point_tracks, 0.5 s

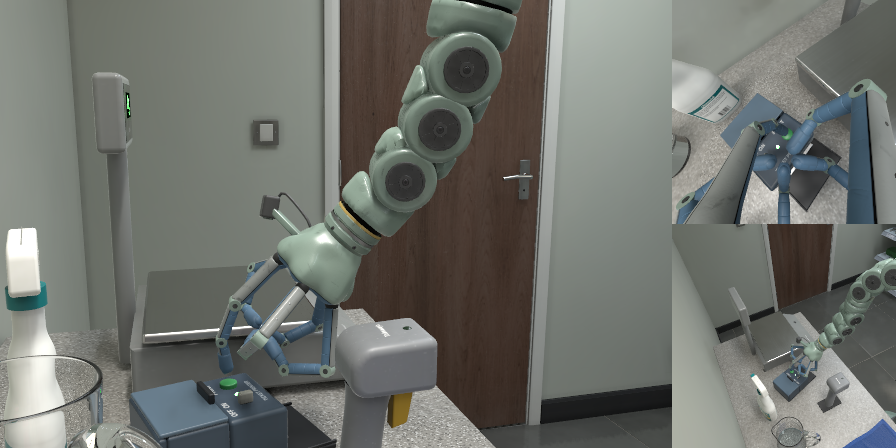R -120 158 745, -66 73 19, 74 58 34, 9, tips 0 1 192, 15 -5 133, 9 13 133, -9 13 133, -15 -5 133. Camera 384, 0 -98 -18
0: (297.5, 287.4, 0.723)
1: (218.6, 356.5, 0.741)
2: (239.2, 369.6, 0.750)
3: (0.000, 0.001, 0.192)
4: (0.015, -0.005, 0.133)
5: (0.009, 0.013, 0.133)
6: (-0.009, 0.013, 0.133)
7: (-0.015, -0.005, 0.133)

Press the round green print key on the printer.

0: (328.3, 221.8, 0.707)
1: (243.2, 290.0, 0.724)
2: (262.9, 305.0, 0.734)
4: (0.015, -0.004, 0.133)
7: (-0.015, -0.004, 0.133)
